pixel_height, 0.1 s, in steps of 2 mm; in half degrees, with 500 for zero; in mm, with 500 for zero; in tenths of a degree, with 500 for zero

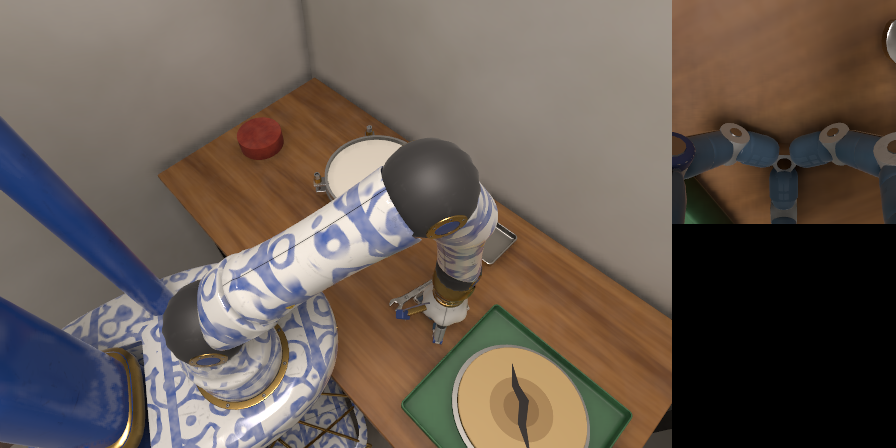R 157 879 320, -1 100 1, 22 -1 98, 10, tips 0 -12 133, 11 7 133, -12 7 134. Base. Camera 1642, -6 83 55, 100 7 0

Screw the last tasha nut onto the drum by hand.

R436320381500500500490t500504496i494496494m507496494 B500500500
